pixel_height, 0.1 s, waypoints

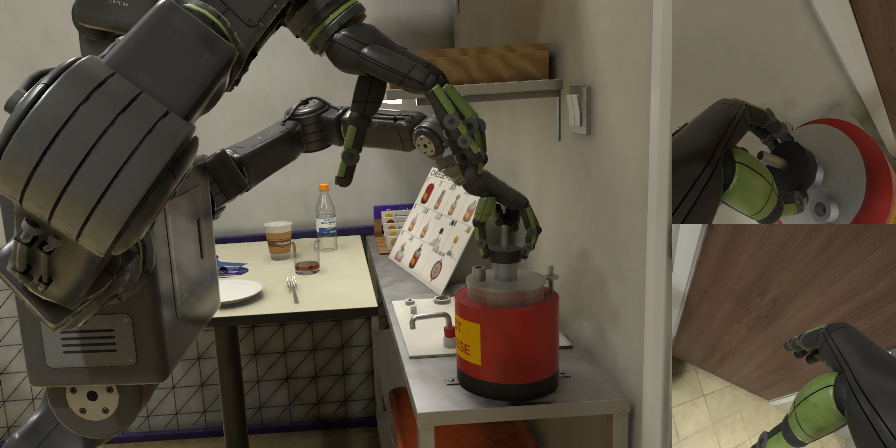R 62 76 625, 0 100 0, 100 0 -6, 96, tips 15 -12 123, 21 106 124, 4 106 125, -13 107 122, -28 104 102. L 264 273 1079, -1 100 -1, -99 -1 11, 44, tips 15 -17 124, 24 -76 125, 6 -75 125, -9 -41 57, -21 -41 52. Base. Camera 501, -1 19 98, 100 6 0

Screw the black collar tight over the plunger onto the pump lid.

R406171424500500500500 L505249227499540499486t501480496i499511498m500511497r499499499l500500500 B500500500
